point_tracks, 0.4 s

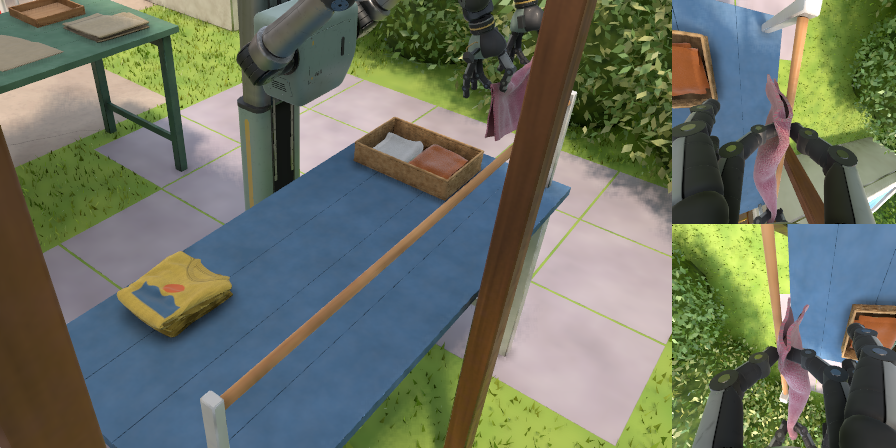R 402 -343 1581, 35 81 47, -74 -7 67, 4, tips 0 -14 144, 23 77 145, 0 7 144, -23 78 145. L 534 -438 1716, 23 91 35, 76 6 -64, 5, tips 0 13 144, 23 -78 145, 0 -9 145, -23 -85 142. Base. Camera 1908, 3 -79 -61
0: (485.0, 39.8, 1.525)
1: (500.8, 85.0, 1.573)
2: (491.9, 85.8, 1.589)
3: (0.000, -0.014, 0.144)
4: (0.023, 0.077, 0.145)
5: (0.000, 0.007, 0.144)
6: (-0.023, 0.078, 0.145)
10: (527.0, 15.8, 1.674)
11: (536.7, 60.7, 1.708)
12: (528.0, 61.6, 1.724)
13: (0.000, 0.013, 0.144)
14: (0.023, -0.078, 0.145)
15: (0.000, -0.009, 0.145)
16: (-0.023, -0.085, 0.142)
base: (0.000, 0.000, 0.000)

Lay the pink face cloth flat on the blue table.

0: (464.7, 41.6, 1.521)
1: (478.1, 87.6, 1.573)
2: (470.9, 87.8, 1.586)
3: (0.000, -0.008, 0.142)
4: (0.023, 0.078, 0.145)
5: (0.000, 0.000, 0.141)
10: (508.5, 17.0, 1.670)
11: (515.8, 62.4, 1.710)
12: (508.7, 62.8, 1.722)
13: (0.000, 0.006, 0.142)
15: (0.000, 0.001, 0.141)
